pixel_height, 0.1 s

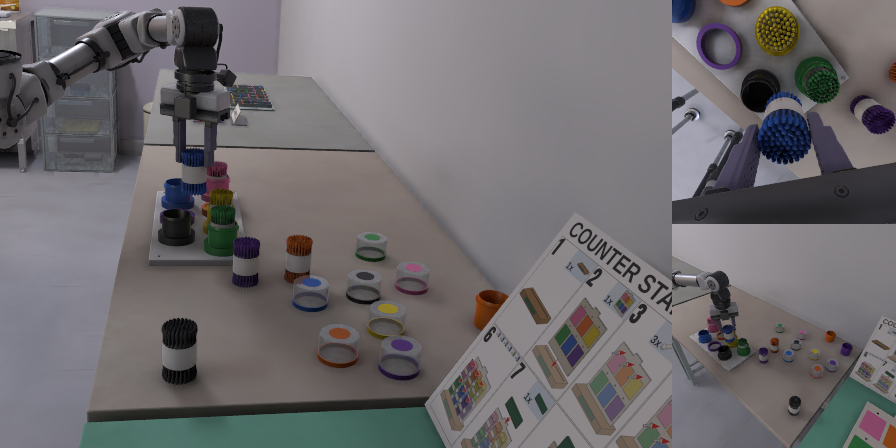R -220 365 1223, 1 100 -1, 95 -1 -31, 45. Base. Camera 544, 3 36 93, 100 -8 0

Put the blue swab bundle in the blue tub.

R189147179500500500499 B500500500
